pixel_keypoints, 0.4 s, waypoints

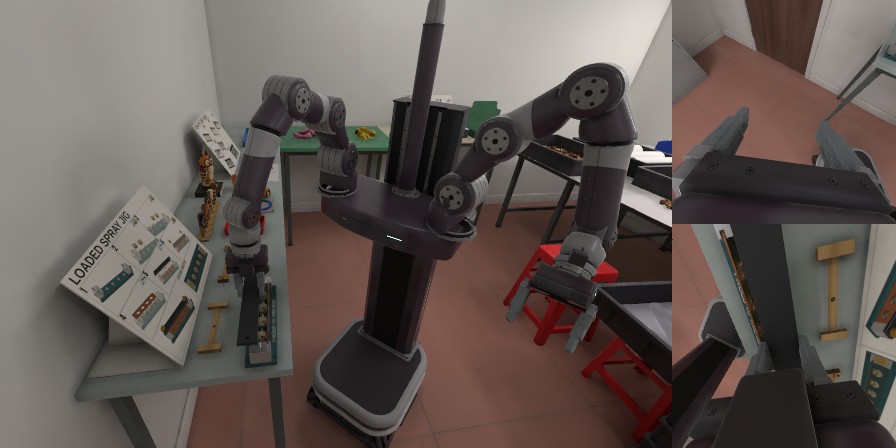R -217 167 812, -5 86 51, -99 4 -17, 41. L 390 203 612, -56 82 -12, -61 -30 73, 94. Base. Camera 650, 4 -86 -51

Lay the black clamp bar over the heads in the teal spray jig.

R414539501429595501408597503 L729578500671633500735682500 B500500500
